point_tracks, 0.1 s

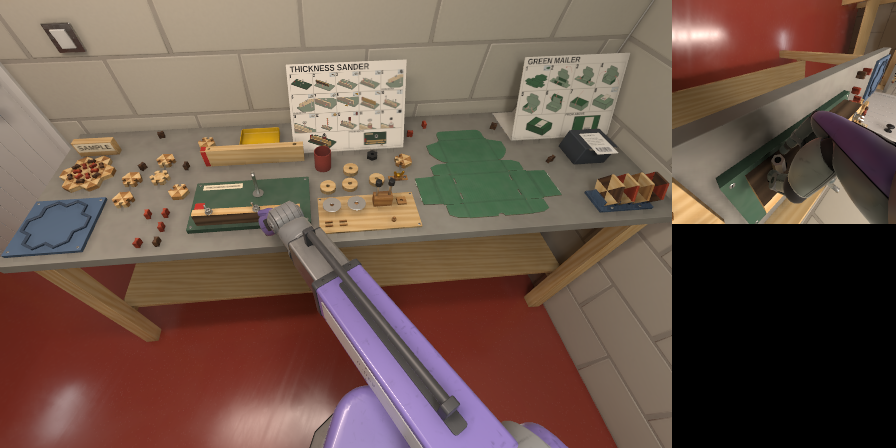R -155 -15 936, 24 -29 93, -87 36 34, 11, tips 16 25 122, 15 68 123, 7 33 77, -8 29 70, -17 31 62. Base. Camera 780, 0 -60 -80
0: (265.5, 230.3, 0.825)
1: (287.7, 216.2, 0.931)
2: (279.4, 220.0, 0.941)
3: (0.016, 0.025, 0.122)
4: (0.015, 0.068, 0.123)
5: (0.007, 0.033, 0.077)
6: (-0.008, 0.029, 0.070)
7: (-0.017, 0.031, 0.062)
base: (0.000, 0.000, 0.000)

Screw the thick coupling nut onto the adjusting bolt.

0: (276.5, 226.9, 0.819)
1: (289.5, 216.8, 0.935)
2: (279.3, 218.4, 0.937)
3: (0.015, 0.026, 0.122)
4: (0.015, 0.069, 0.123)
5: (0.007, 0.034, 0.080)
6: (-0.009, 0.030, 0.073)
7: (-0.018, 0.032, 0.067)
